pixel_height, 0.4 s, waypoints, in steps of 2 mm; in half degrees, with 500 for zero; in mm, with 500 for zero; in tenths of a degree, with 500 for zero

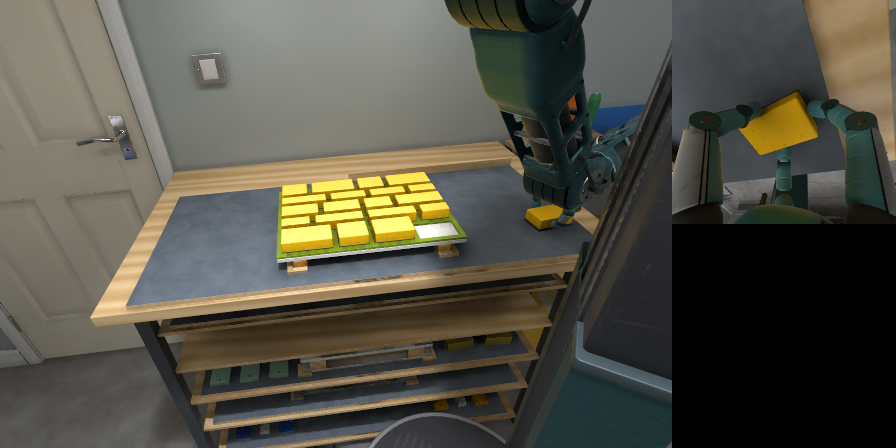R 483 486 737, -15 98 9, 67 17 -73, 63, tips 0 -38 153, 34 20 153, -35 20 152. Base. Camera 1404, -3 55 83, 100 5 0

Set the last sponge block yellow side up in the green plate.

R553211460500500499483t500507498i491496498m508496498
